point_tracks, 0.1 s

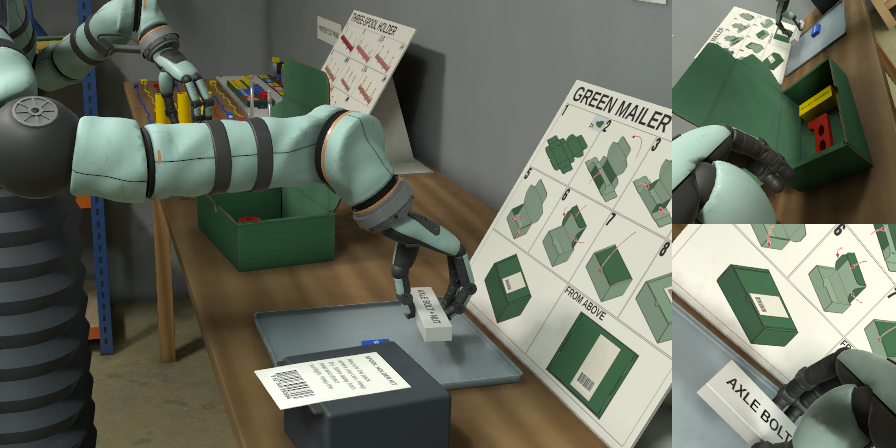R 99 88 1061, -1 96 29, 100 -2 9, 24, tips 13 20 104, 18 56 105, 3 56 105. L -233 -161 1571, 10 96 25, -77 -9 64, 40, tips 13 -13 104, 18 -65 105, 4 -66 106. Base. Camera 446, 0 -96 -29
0: (432.5, 196.3, 1.026)
1: (408.4, 306.9, 1.059)
2: (449.1, 305.6, 1.063)
3: (0.013, 0.020, 0.104)
4: (0.018, 0.056, 0.105)
5: (0.003, 0.056, 0.105)
10: (175.1, 42.1, 1.541)
11: (172.9, 119.2, 1.590)
12: (198.8, 120.1, 1.552)
13: (0.013, -0.013, 0.104)
14: (0.018, -0.065, 0.105)
15: (0.004, -0.066, 0.106)
base: (0.000, 0.000, 0.000)

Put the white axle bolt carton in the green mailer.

0: (406.2, 156.9, 1.032)
1: (389.8, 268.0, 1.065)
2: (416.5, 267.0, 1.068)
3: (0.014, 0.030, 0.102)
4: (0.017, 0.048, 0.103)
5: (0.003, 0.053, 0.104)
10: (174.9, 42.1, 1.541)
11: (172.7, 119.2, 1.590)
12: (198.6, 120.1, 1.552)
13: (0.013, -0.012, 0.104)
14: (0.017, -0.065, 0.105)
15: (0.004, -0.066, 0.105)
